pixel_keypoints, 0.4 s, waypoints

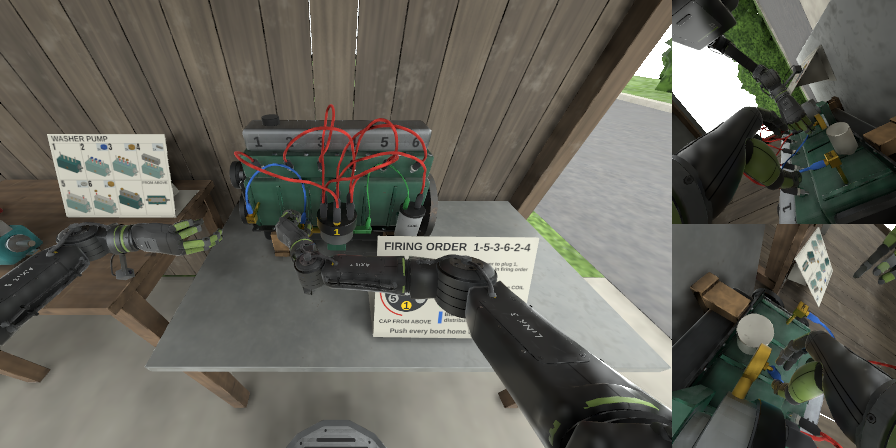R -105 -10 673, 26 -53 81, -97 -17 19, 21, tips 15 29 124, 24 65 125, 7 65 125, -10 40 66, -22 39 59. L -327 13 571, 56 -40 72, -82 -37 43, 68, tips 15 -5 124, 24 -88 125, 7 -88 125, -10 -40 66, -22 -39 59. Base. Head 0 41. Camera 677, 0 -75 -66

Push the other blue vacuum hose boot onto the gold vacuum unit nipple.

R445496484474491507459488516t500497500i500503500m500503500r500500500l501500499 L318540500t500500500i500500500m500500500r500500499l500500499
